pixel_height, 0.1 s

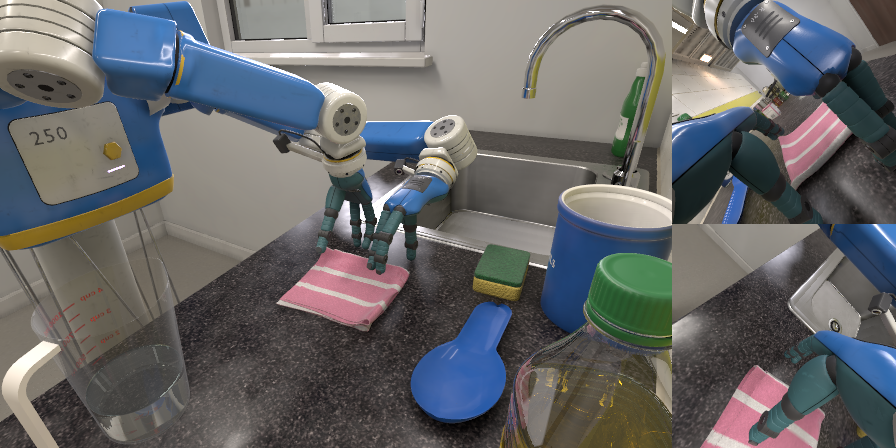R -11 347 595, -22 92 -33, 53 40 75, 96, tips 15 -12 123, 21 107 124, 4 108 124. L 67 348 540, -23 91 -34, 53 41 74, 96, tips 15 21 119, 21 -104 125, 4 -107 125. Camera 384, -3 46 89, 100 6 0

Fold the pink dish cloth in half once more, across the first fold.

R342247028498500503500t500500500i500500500m499514498 L394263027498500502500t501495502i501499500m500500500
